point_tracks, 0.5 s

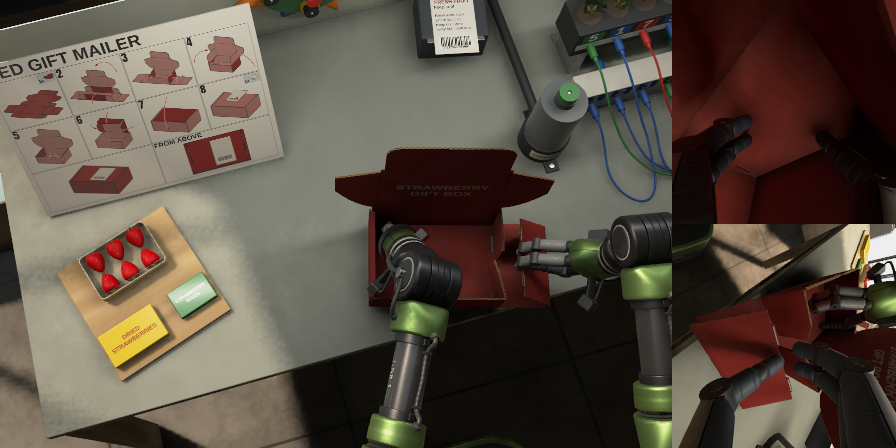R 311 62 1339, -72 7 69, -67 -34 -66, 9, tips 0 -9 141, 12 18 144, -12 18 144. L 138 56 1392, 25 12 96, -66 -70 26, 69, tips 0 44 146, 12 -42 146, -12 -43 147. Base. Camera 2168, 0 -30 -95
0: (598.1, 258.3, 1.255)
1: (533.0, 264.2, 1.348)
2: (523.6, 258.7, 1.329)
3: (0.000, -0.009, 0.141)
4: (0.012, 0.018, 0.144)
5: (-0.012, 0.018, 0.144)
10: (405.0, 250.1, 1.277)
11: (399.1, 237.4, 1.404)
12: (435.7, 275.4, 1.380)
13: (0.000, 0.044, 0.146)
14: (0.012, -0.042, 0.146)
15: (-0.012, -0.043, 0.147)
base: (0.000, 0.000, 0.000)

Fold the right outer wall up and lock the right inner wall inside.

0: (577.3, 252.5, 1.269)
1: (527.4, 267.3, 1.374)
2: (518.2, 265.1, 1.365)
3: (0.000, -0.004, 0.141)
4: (0.012, 0.010, 0.143)
5: (-0.012, 0.011, 0.143)
10: (404.0, 252.4, 1.289)
11: (397.1, 239.3, 1.418)
12: (437.5, 280.8, 1.390)
13: (0.000, 0.049, 0.146)
14: (0.012, -0.051, 0.147)
base: (0.000, 0.000, 0.001)
